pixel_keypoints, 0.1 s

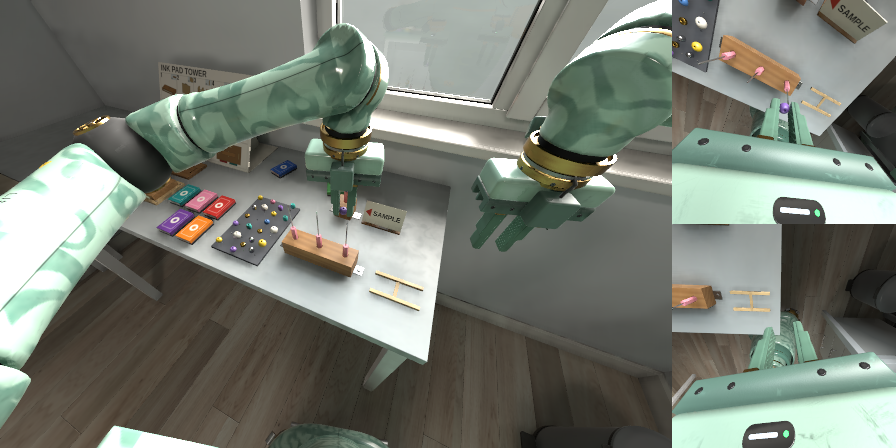R 230 24 331, 0 67 74, 99 11 -9, 26. L 14 -29 411, 0 66 75, 99 10 -9, 14. Base. Camera 475, 0 -67 -74

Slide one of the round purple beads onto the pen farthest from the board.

R710421500 L513392497518481498503478497 B500500500
